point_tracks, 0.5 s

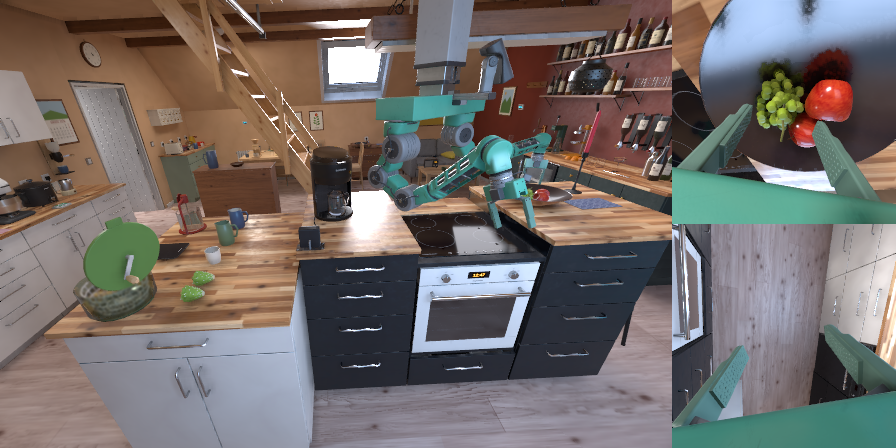R 570 -1 878, 32 94 9, 33 -2 -94, 104. L 1212 -261 1701, -7 96 28, 89 19 -42, 81. Base. Camera 753, -4 -90 -42
0: (502.7, 187.1, 0.866)
1: (495.3, 223.2, 0.936)
2: (531.9, 222.5, 0.819)
10: (535.0, 161.4, 1.667)
11: (539.5, 182.1, 1.679)
12: (520.3, 180.1, 1.722)
base: (0.000, 0.000, 0.000)

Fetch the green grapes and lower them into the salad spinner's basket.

0: (502.7, 187.1, 0.867)
1: (495.3, 223.1, 0.936)
2: (531.9, 222.5, 0.819)
10: (533.3, 170.3, 1.670)
11: (535.8, 191.3, 1.683)
12: (517.0, 187.6, 1.734)
